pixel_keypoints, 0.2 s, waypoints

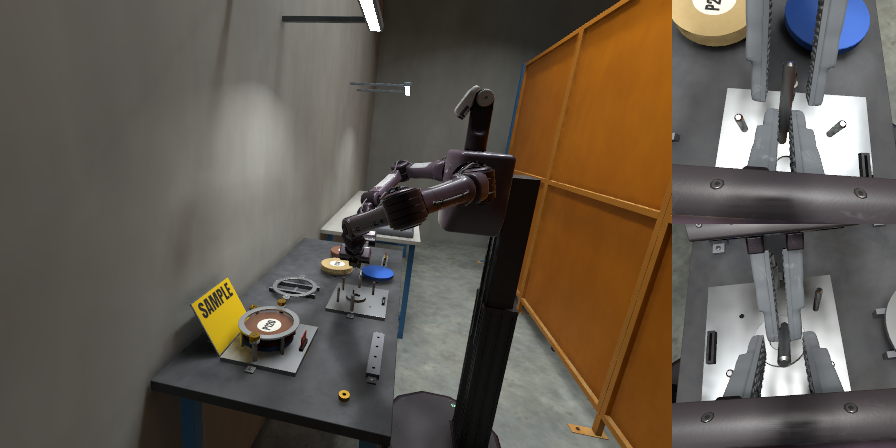R 88 136 1337, -20 85 -49, -97 -12 20, 30. L 80 158 1314, 11 52 85, 97 12 -20, 9. Base. Camera 624, 7 -96 -25

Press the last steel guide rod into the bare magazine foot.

R526512499527552499515549499 L518538500522560501518558499 B500500500
